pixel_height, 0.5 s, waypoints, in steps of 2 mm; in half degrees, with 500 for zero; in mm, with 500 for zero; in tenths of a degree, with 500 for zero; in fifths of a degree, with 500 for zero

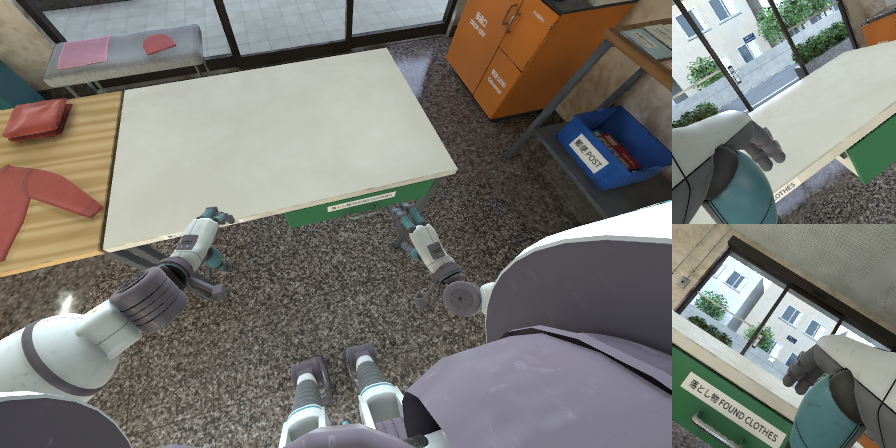R 200 706 328, -27 69 67, -26 -73 64, 100, tips 21 -3 153, 30 118 154, 6 118 154. L -285 626 252, 6 96 28, 7 28 -96, 100, tips 21 3 153, 30 -118 155, 6 -118 155. Base. Head -15 64. Camera 1512, 0 90 44, 100 0 0

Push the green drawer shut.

R408236417492499497499t500500500i500501500m500500500 L225246443t500500500i500500500m500500500 B500500500 E501500
